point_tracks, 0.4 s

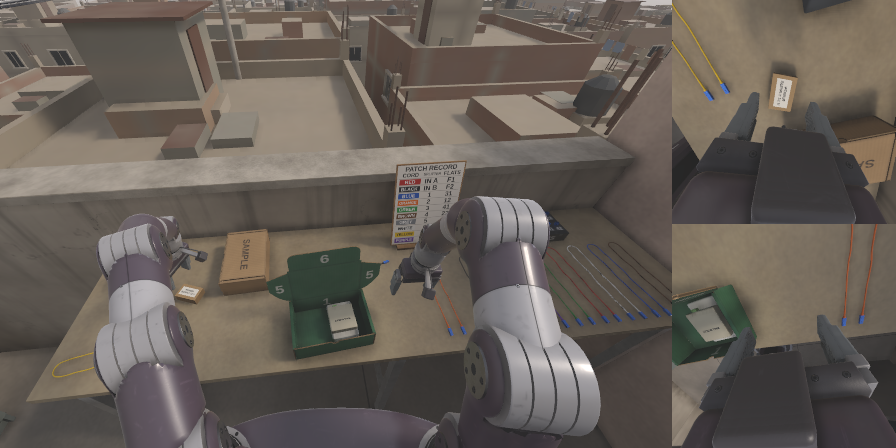R 213 185 796, -7 67 74, 99 -2 11, 90. L -496 162 869, -23 66 71, 24 -67 70, 68. Base. Camera 838, 0 -72 -69
0: (421.7, 263.9, 0.707)
1: (390.7, 288.1, 0.789)
2: (427.4, 286.2, 0.802)
10: (169.6, 252.0, 0.784)
11: (185.7, 263.7, 0.900)
12: (167.8, 286.1, 0.838)
base: (0.000, 0.000, 0.000)

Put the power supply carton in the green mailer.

0: (420.5, 263.0, 0.711)
1: (389.8, 287.3, 0.794)
2: (426.3, 285.4, 0.806)
10: (170.1, 251.6, 0.789)
11: (186.1, 263.5, 0.905)
12: (168.2, 285.6, 0.843)
base: (-0.001, 0.000, 0.000)
